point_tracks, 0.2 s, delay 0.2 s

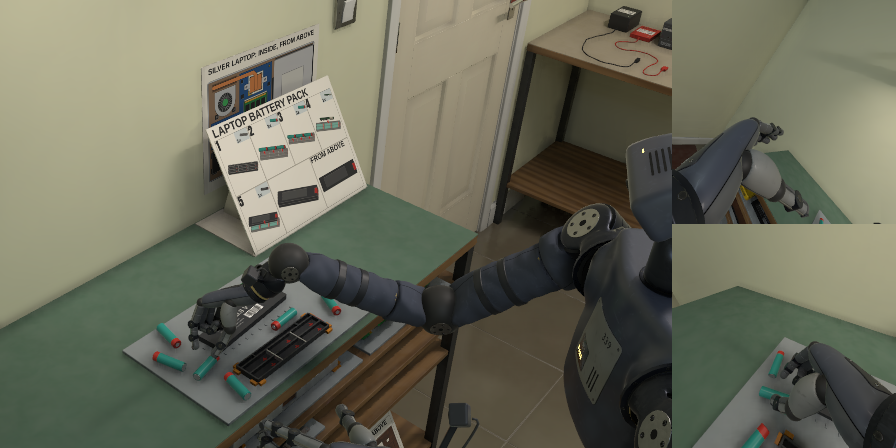R -238 225 1546, -28 95 9, -89 -30 34, 15, tips 15 26 125, 15 68 125, 6 44 74, -10 40 66, -21 39 60. L -37 250 1069, -59 -33 74, 79 -7 61, 96, tips 15 12 123, 21 -106 124, 4 -106 125, -13 -107 122, -28 -104 102. Camera 1113, 7 -83 -55
0: (222.9, 283.5, 1.535)
1: (213.0, 348.9, 1.540)
2: (197.1, 342.3, 1.552)
3: (0.015, 0.026, 0.125)
4: (0.015, 0.068, 0.125)
5: (0.006, 0.044, 0.074)
6: (-0.010, 0.040, 0.066)
7: (-0.021, 0.039, 0.060)
10: (363.8, 472.2, 0.981)
11: (341.6, 411.0, 1.104)
12: (267.1, 430.1, 1.034)
13: (0.015, 0.012, 0.123)
14: (0.021, -0.106, 0.124)
15: (0.004, -0.106, 0.125)
16: (-0.013, -0.107, 0.122)
17: (-0.028, -0.104, 0.102)

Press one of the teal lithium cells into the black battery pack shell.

0: (221.7, 285.9, 1.537)
1: (212.4, 351.2, 1.542)
2: (196.3, 344.7, 1.554)
3: (0.015, 0.025, 0.124)
10: (364.0, 472.1, 0.981)
11: (341.8, 410.9, 1.104)
12: (267.3, 430.0, 1.034)
